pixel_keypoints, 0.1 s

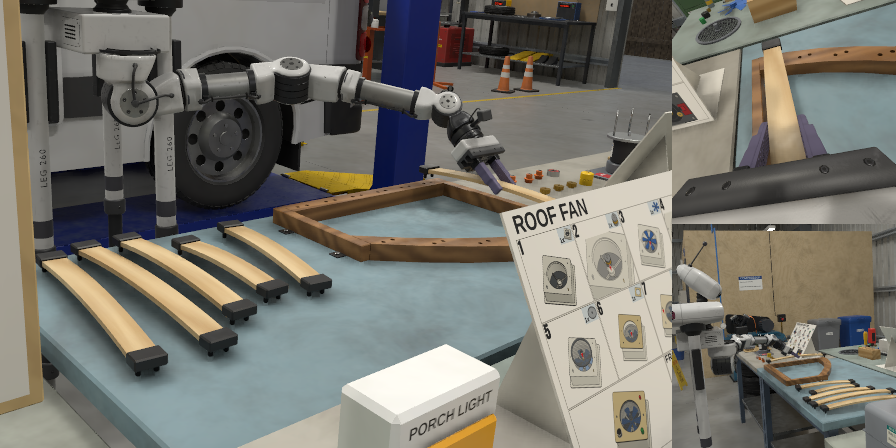R 357 -80 1625, 48 79 -37, -76 16 -63, 38. Base. Camera 479, 6 -95 -31

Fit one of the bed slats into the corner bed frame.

R634381502671441500657446504
